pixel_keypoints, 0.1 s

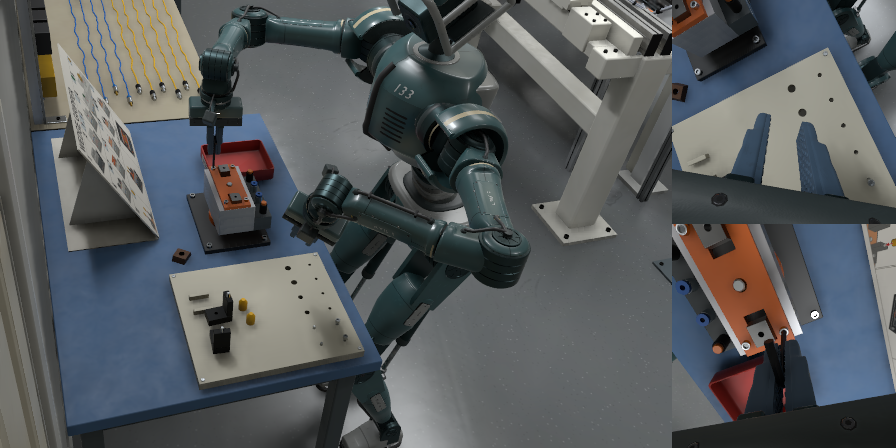R -271 -169 1690, -13 75 64, -97 3 -23, 5. L -65 23 1503, -28 34 89, 86 50 8, 24. Base. Camera 1155, 13 -75 -65

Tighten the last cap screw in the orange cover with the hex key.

R380312496382380497375381496 L482483500 B500500500
